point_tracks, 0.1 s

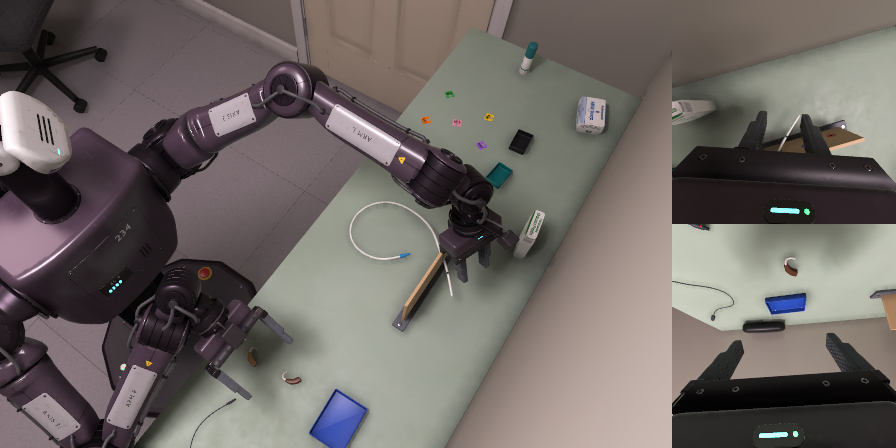R -128 256 960, 67 68 31, 58 -73 36, 110. L 267 86 1026, 23 69 69, -83 51 -24, 44. Camera 1865, -4 -47 -88
0: (215.9, 323.2, 0.922)
1: (241.6, 394.4, 0.936)
2: (286.5, 335.1, 0.983)
10: (468.9, 224.6, 0.944)
11: (459.5, 275.8, 1.019)
12: (484.7, 258.4, 1.034)

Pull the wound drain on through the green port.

done
